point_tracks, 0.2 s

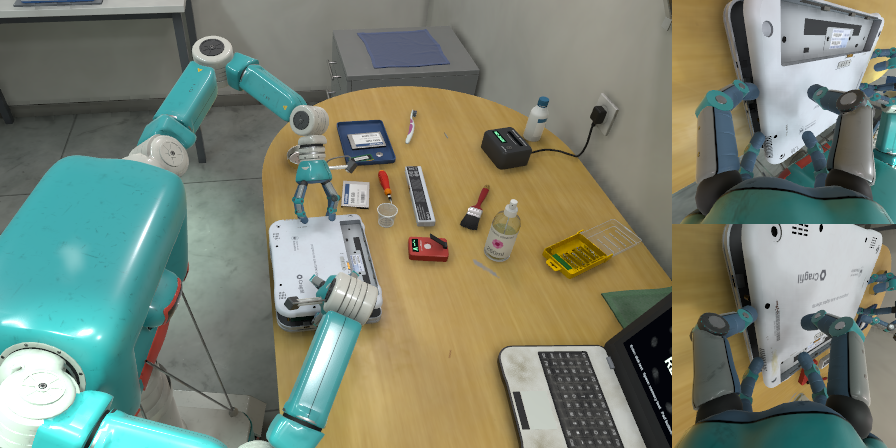R -4 144 1066, -13 12 98, 63 -76 17, 64, tips 0 -45 123, 33 0 122, 0 33 122, -46 0 122. L -43 -18 1233, 7 99 10, 80 0 -60, 71, tips 0 41 123, 43 0 123, 0 -43 123, -41 0 123. Base. Camera 1674, 3 -72 -69
0: (341.4, 297.2, 0.948)
1: (319.3, 313.3, 1.058)
2: (346.3, 279.5, 1.073)
3: (0.000, -0.045, 0.123)
4: (0.033, 0.000, 0.122)
5: (0.000, 0.033, 0.122)
6: (-0.046, 0.000, 0.122)
10: (311.8, 162.0, 1.221)
11: (331.9, 215.0, 1.206)
12: (300.7, 215.3, 1.261)
13: (0.000, 0.041, 0.123)
14: (0.043, 0.000, 0.123)
15: (0.000, -0.043, 0.123)
16: (-0.041, 0.000, 0.123)
base: (0.000, 0.000, 0.000)

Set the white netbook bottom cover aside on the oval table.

0: (340.2, 295.6, 0.950)
1: (320.6, 307.6, 1.063)
2: (342.8, 279.9, 1.074)
3: (0.000, -0.036, 0.122)
4: (0.032, 0.000, 0.122)
6: (-0.036, 0.000, 0.122)
10: (311.8, 163.2, 1.219)
11: (329.2, 216.1, 1.206)
12: (303.2, 216.8, 1.252)
14: (0.027, 0.000, 0.121)
15: (0.000, -0.026, 0.120)
16: (-0.042, 0.000, 0.123)
